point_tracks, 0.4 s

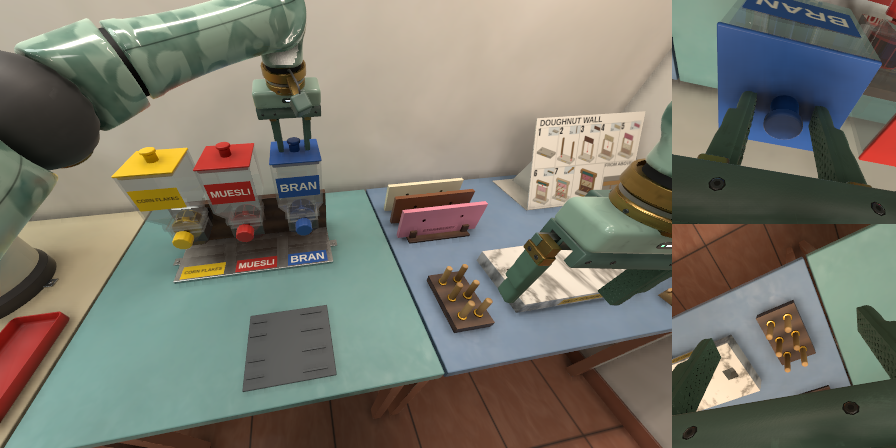R 264 79 277, 0 73 68, -100 -2 2, 110. L -88 -167 496, -4 54 84, -99 11 -12, 44. Base. Camera 1308, 0 -73 -68
0: (655.9, 211.7, 0.196)
1: (618.5, 291.7, 0.276)
2: (505.0, 289.2, 0.278)
10: (285.1, 83.6, 0.396)
11: (277.4, 144.0, 0.493)
12: (308.1, 141.9, 0.500)
base: (0.000, 0.000, 0.000)

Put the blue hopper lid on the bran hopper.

0: (656.2, 211.4, 0.195)
1: (618.6, 291.5, 0.276)
2: (505.0, 289.0, 0.278)
10: (284.4, 77.6, 0.391)
11: (276.9, 140.0, 0.488)
12: (307.9, 137.8, 0.495)
